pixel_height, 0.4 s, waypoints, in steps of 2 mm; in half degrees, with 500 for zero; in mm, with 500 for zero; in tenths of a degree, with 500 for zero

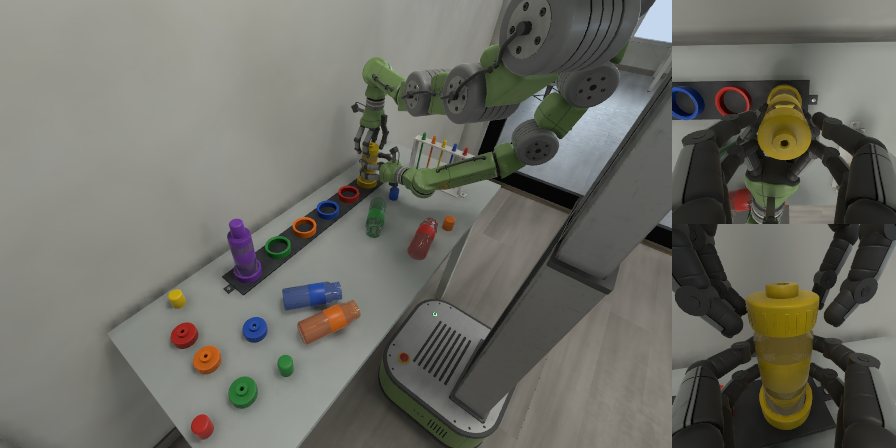R 136 661 1027, -62 21 76, 78 0 63, 48, tips 19 -32 146, 18 32 146, -18 34 146, -18 -33 146. L 135 599 1028, 0 100 -1, 67 1 74, 61, tips 19 38 147, 18 -38 146, -18 -38 146, -18 38 146. Base. Camera 1507, 2 69 73, 100 -2 0

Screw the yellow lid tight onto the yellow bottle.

R368162423500500500485t500526491i500462486m500459483r500540484 L370147454500398500499t500500500i500500500m500499500r500501500 B500500500
